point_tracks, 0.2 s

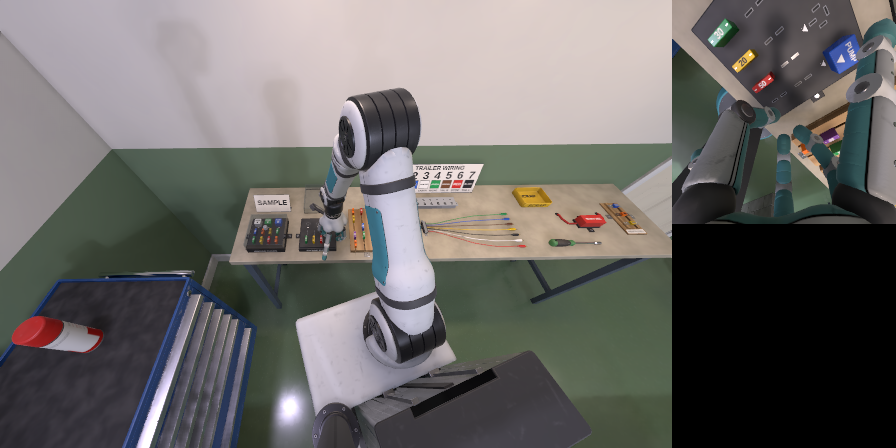R -10 49 934, 0 58 81, 100 0 0, 25, tips 0 -21 146, 109 -36 132, 12 16 146, -12 16 146, -108 -35 134. Base. Camera 1723, 0 -58 -81
0: (332.3, 217.3, 0.837)
1: (327.1, 234.7, 0.934)
2: (337.9, 234.6, 0.935)
3: (0.000, -0.021, 0.146)
4: (0.109, -0.036, 0.132)
5: (0.012, 0.016, 0.146)
6: (-0.012, 0.016, 0.146)
7: (-0.108, -0.035, 0.134)
base: (0.000, 0.000, 0.000)

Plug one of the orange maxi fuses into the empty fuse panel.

0: (344.6, 218.3, 0.835)
1: (338.0, 235.6, 0.933)
2: (349.1, 235.7, 0.932)
4: (0.112, -0.037, 0.129)
5: (0.012, 0.017, 0.146)
6: (-0.013, 0.017, 0.147)
7: (-0.113, -0.037, 0.129)
